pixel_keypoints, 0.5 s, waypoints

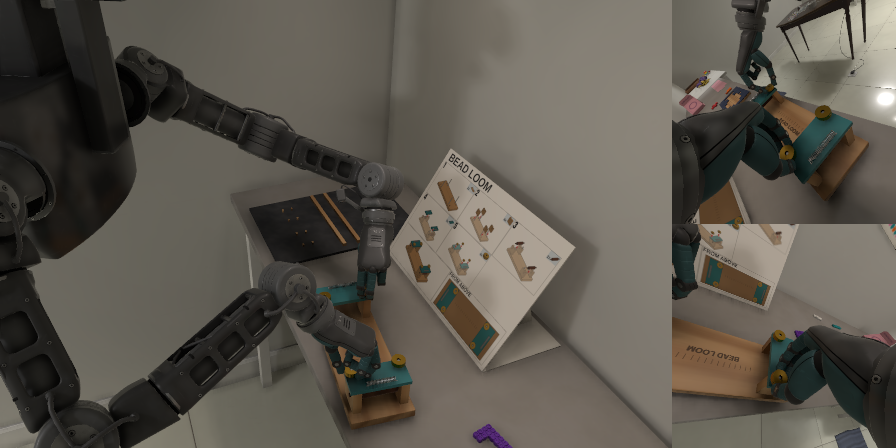R 29 254 1001, 0 83 56, 100 5 -8, 18, tips 17 27 124, 23 62 125, 7 59 125, -10 43 56. L 63 133 1182, -1 82 57, 9 -56 82, 18, tips 15 -29 124, 24 -63 125, 7 -61 125, -10 -43 56. Base. Camera 866, 0 -83 -56

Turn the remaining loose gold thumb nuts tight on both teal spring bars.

R517638501500711502531715500t499490499i500510500m500516499r500498504 L532524500530588495529599505t501486496i499508497m500506498r500499500 B500500500
